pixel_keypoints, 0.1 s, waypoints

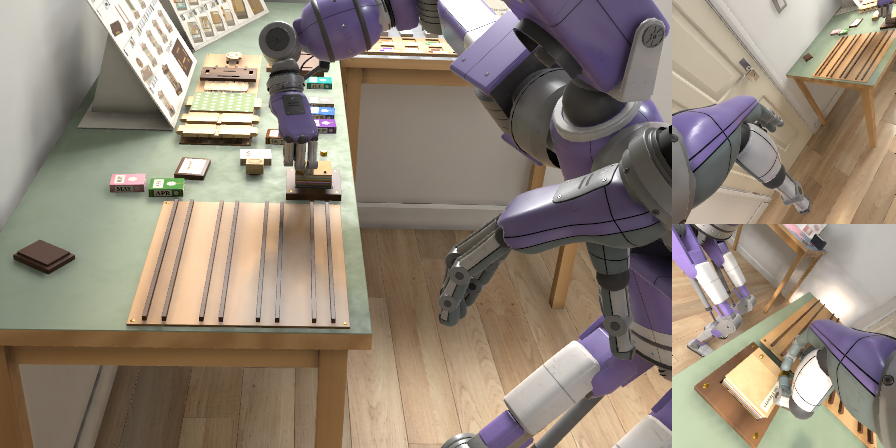R -60 -90 1454, -4 87 49, 29 48 -83, 1, tips 17 35 106, 20 58 109, 7 44 70, -10 42 62. L 149 69 609, -4 86 50, 90 25 -36, 96, tips 15 12 123, 21 -106 124, 4 -106 125, -13 -107 122. Base. Camera 676, 4 -87 -49

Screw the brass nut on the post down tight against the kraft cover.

R467326501463420499465425502t502507496i501491495m500500499r500500498 L730419502781675502625606501 B500500500
